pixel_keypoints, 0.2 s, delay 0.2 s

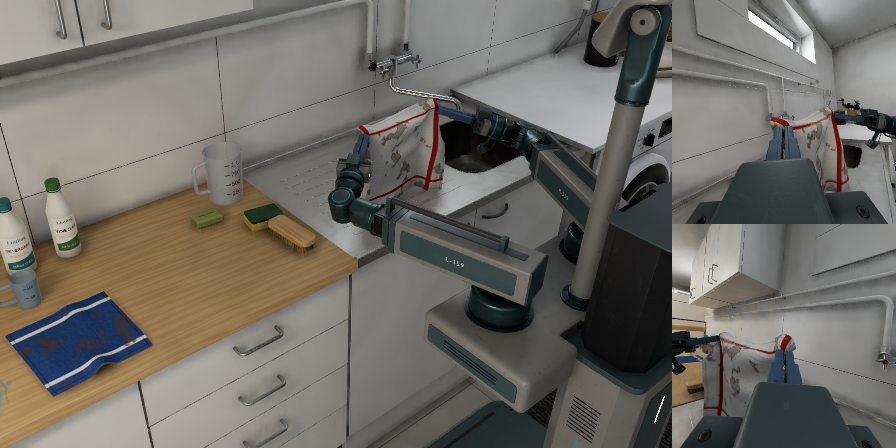R 294 -317 1959, -96 -28 -4, 12 -55 82, 2. L 71 -218 1807, 23 -73 64, 97 14 -19, 2. Camera 1073, 0 -83 -55

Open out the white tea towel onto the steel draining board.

R637349511597338516597335513 L514421511522379517516379516
